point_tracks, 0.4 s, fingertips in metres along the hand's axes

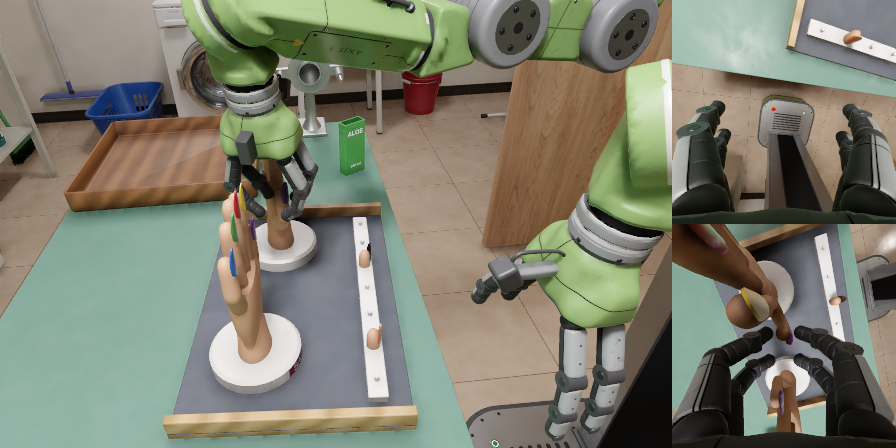R -79 -31 633, 8 70 71, 97 12 -22, 23, tips 18 -19 146, 18 19 147, -18 19 146, -18 -19 146. L 191 123 465, -11 75 66, -22 -66 72, 126, tips 18 74 147, 18 -74 147, -18 -74 147, -18 74 147. Base. Camera 1366, -3 -81 -59
0: (258.8, 124.0, 0.548)
1: (261.0, 198.4, 0.638)
2: (291.0, 201.8, 0.629)
3 thumb: (0.018, -0.019, 0.146)
4 index: (0.018, 0.019, 0.147)
5 middle: (-0.018, 0.019, 0.146)
6 ring: (-0.018, -0.019, 0.146)
10: (586.6, 264.1, 0.386)
11: (495.2, 291.6, 0.517)
12: (573.5, 420.4, 0.412)
13 thumb: (0.018, 0.074, 0.147)
14 index: (0.018, -0.074, 0.147)
15 middle: (-0.018, -0.074, 0.147)
16 ring: (-0.018, 0.074, 0.147)
base: (0.000, 0.000, 0.000)

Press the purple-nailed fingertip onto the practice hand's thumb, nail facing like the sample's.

0: (254.7, 124.5, 0.549)
1: (259.9, 197.9, 0.641)
2: (288.2, 203.0, 0.628)
10: (586.5, 264.2, 0.386)
11: (495.2, 291.6, 0.517)
12: (573.5, 420.3, 0.413)
